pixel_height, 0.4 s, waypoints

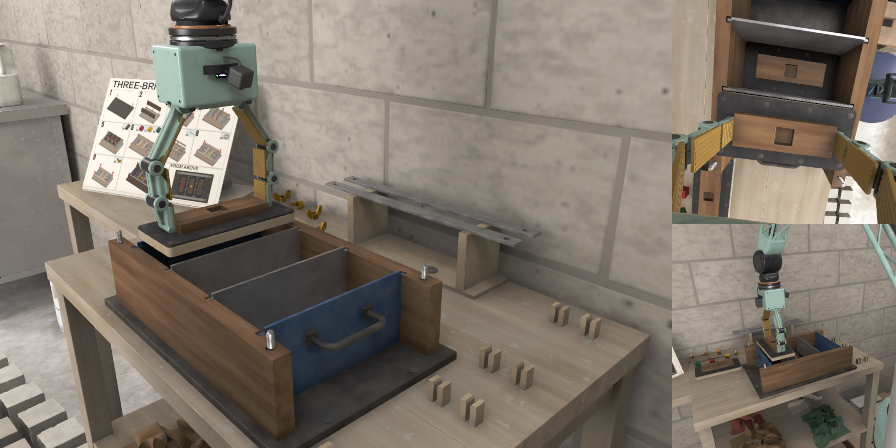R -181 292 837, -1 100 0, -76 -1 -65, 149. Base. Camera 448, -1 35 94, 100 2 0

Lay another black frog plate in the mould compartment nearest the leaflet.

R217215148500500500491 B500500500
